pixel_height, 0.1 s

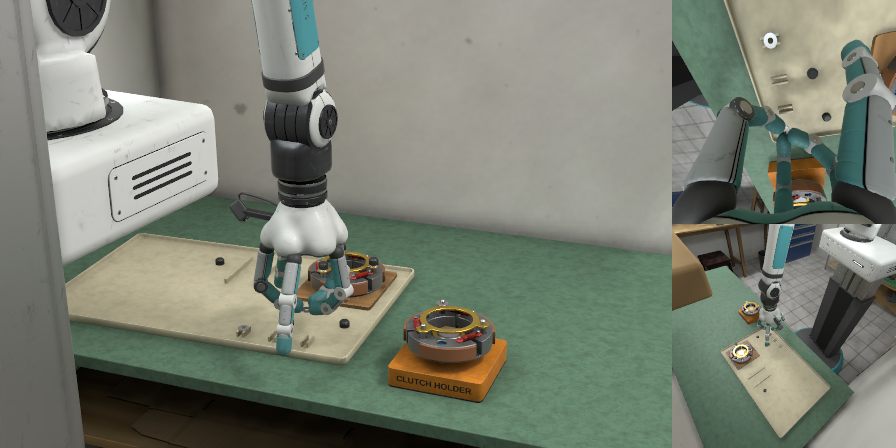R -51 615 1270, 0 100 0, 100 0 6, 8, tips 0 -12 132, 94 -31 143, 7 10 131, -8 10 132, -94 -31 143. Base. Camera 667, -1 37 93, 100 2 0

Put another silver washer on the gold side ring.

R334307068500487500492t500502498i500500500m499499499r502497498l500500500 B500500500
